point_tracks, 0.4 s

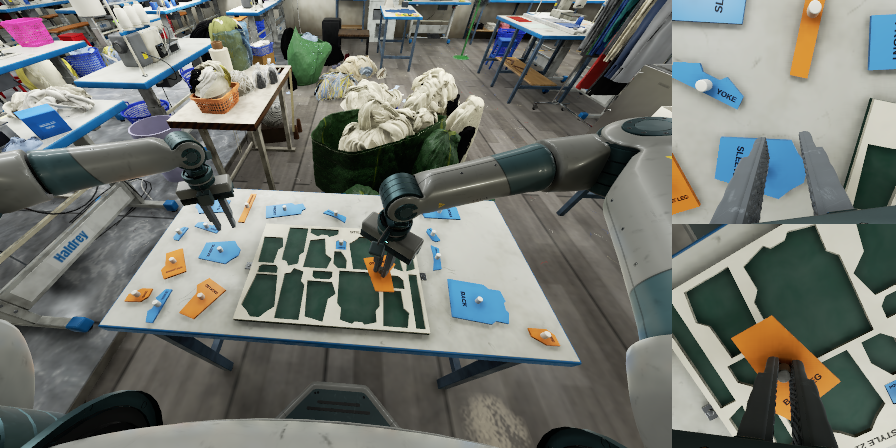R 121 121 622, 1 66 76, -76 -49 43, 13. L -347 1 734, 1 66 75, 96 -21 18, 32. Base. Head 4 49. Camera 626, 0 -66 -75
0: (387.8, 241.7, 0.532)
1: (385.5, 272.0, 0.615)
2: (375.3, 265.0, 0.630)
10: (208.8, 194.5, 0.643)
11: (233.2, 221.4, 0.738)
12: (215.8, 225.0, 0.729)
base: (0.000, 0.000, 0.000)
head: (0.067, 0.850)

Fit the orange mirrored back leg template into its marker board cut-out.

0: (341.9, 253.2, 0.512)
1: (343.7, 281.9, 0.598)
2: (338.3, 276.7, 0.608)
10: (169.7, 192.0, 0.649)
11: (198.6, 218.5, 0.746)
12: (180.7, 222.9, 0.734)
head: (0.065, 0.850)
